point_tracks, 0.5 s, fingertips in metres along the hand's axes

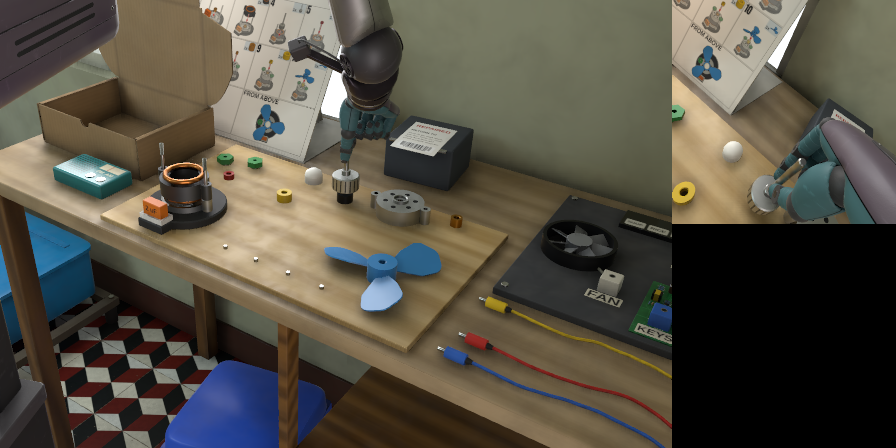R 18 -112 1139, -22 79 57, 30 -50 81, 0, tips 15 37 124, 16 55 126, 6 44 68, -10 40 60, -21 40 54. Base. Camera 583, 3 -86 -51
0: (366.3, 79.7, 1.071)
1: (345.0, 152.8, 1.131)
2: (348.8, 147.4, 1.148)
3 thumb: (0.015, 0.037, 0.124)
4 index: (0.016, 0.055, 0.126)
5 middle: (0.006, 0.044, 0.068)
6 ring: (-0.010, 0.040, 0.060)
7 little: (-0.021, 0.040, 0.054)
base: (0.000, 0.000, 0.000)

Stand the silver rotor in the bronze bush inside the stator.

0: (354.1, 52.2, 1.047)
1: (333.0, 128.4, 1.107)
2: (337.0, 123.2, 1.123)
3 thumb: (0.016, 0.046, 0.122)
4 index: (0.018, 0.047, 0.123)
5 middle: (0.006, 0.044, 0.064)
6 ring: (-0.010, 0.041, 0.057)
7 little: (-0.021, 0.041, 0.052)
